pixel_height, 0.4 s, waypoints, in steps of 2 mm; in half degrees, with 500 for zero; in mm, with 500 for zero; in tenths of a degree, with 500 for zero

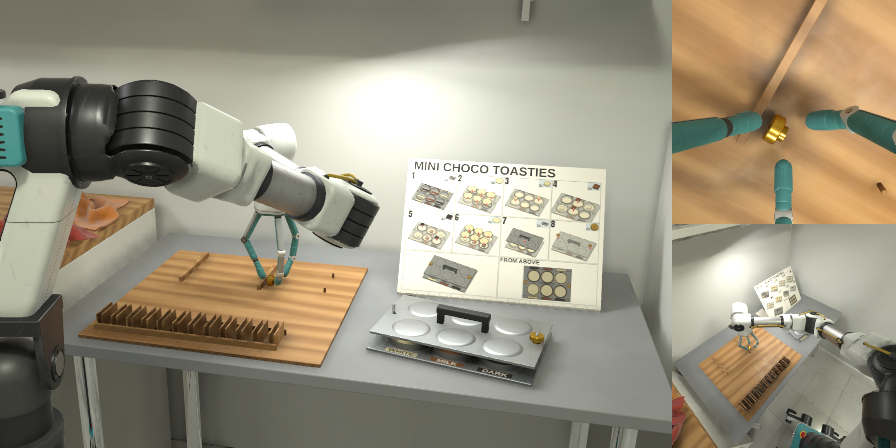R -125 626 1487, -1 100 0, 98 1 -22, 42, tips 0 -27 199, 23 13 199, -24 13 200. Base. Camera 1421, 0 32 95, 100 -1 0

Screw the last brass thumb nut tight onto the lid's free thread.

R282274398500500500501i500500500m500500500
